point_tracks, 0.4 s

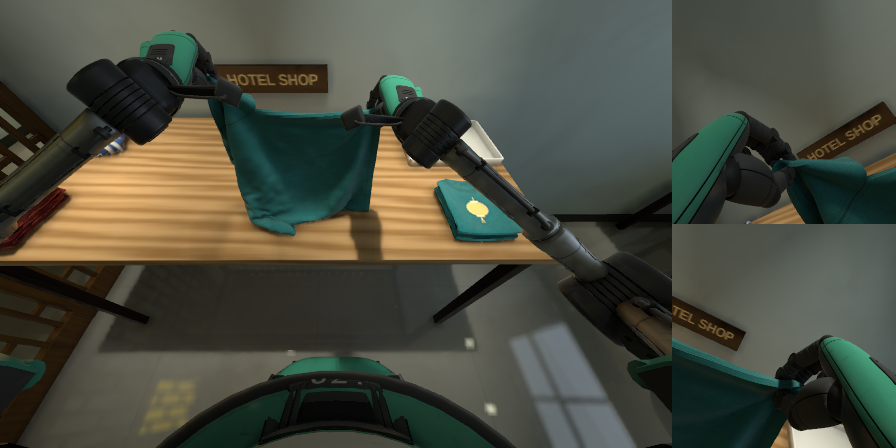R 78 -223 467, -19 -4 98, 6 -100 -2, 0, tips 16 47 121, 23 58 126, 4 56 124, -13 52 122, -27 54 109. L -234 -259 417, -8 -14 99, 8 99 15, 0, tips 16 -46 121, 23 -59 125, 5 -57 124, -13 -53 122, -27 -55 109. Base. Head 0 48. Camera 1323, 0 -60 -80
0: (399.9, 83.0, 0.349)
1: (372.2, 121.1, 0.467)
2: (372.8, 111.4, 0.467)
3: (0.016, 0.047, 0.121)
4: (0.023, 0.058, 0.126)
5: (0.004, 0.056, 0.124)
6: (-0.013, 0.052, 0.122)
7: (-0.027, 0.054, 0.109)
10: (166.4, 41.5, 0.298)
11: (210.2, 89.5, 0.418)
12: (208.4, 77.9, 0.415)
13: (0.016, -0.046, 0.121)
14: (0.023, -0.059, 0.125)
15: (0.005, -0.057, 0.124)
16: (-0.013, -0.053, 0.122)
17: (-0.027, -0.055, 0.109)
base: (0.000, 0.000, 0.000)
head: (0.001, 0.839)

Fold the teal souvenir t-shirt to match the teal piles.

0: (390.1, 92.8, 0.400)
1: (371.2, 126.0, 0.519)
2: (371.9, 117.4, 0.519)
3: (0.018, 0.066, 0.111)
4: (0.019, 0.040, 0.119)
5: (0.004, 0.051, 0.122)
7: (-0.027, 0.055, 0.109)
10: (205.1, 57.5, 0.353)
11: (228.5, 98.9, 0.472)
12: (226.2, 88.9, 0.470)
13: (0.019, -0.066, 0.110)
14: (0.020, -0.043, 0.119)
15: (0.005, -0.051, 0.121)
